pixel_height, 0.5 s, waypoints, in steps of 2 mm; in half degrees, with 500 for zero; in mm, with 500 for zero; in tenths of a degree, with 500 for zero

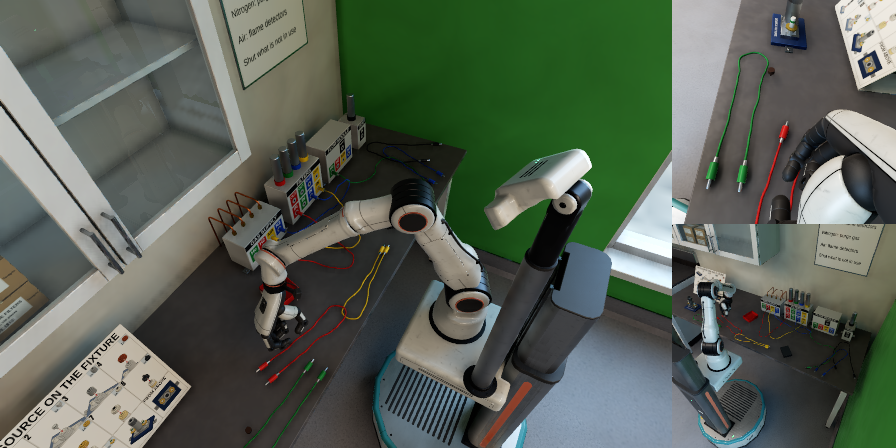R -206 1120 570, 45 90 -1, -74 36 -56, 9, tips 25 45 154, 25 89 157, 9 62 105, -14 57 93, -30 55 84. Base. Camera 2049, -5 73 68, 100 7 0

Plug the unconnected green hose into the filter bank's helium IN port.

R296341466482440491499t499499500i500499500m500500501r500500500l501500500 B500500500
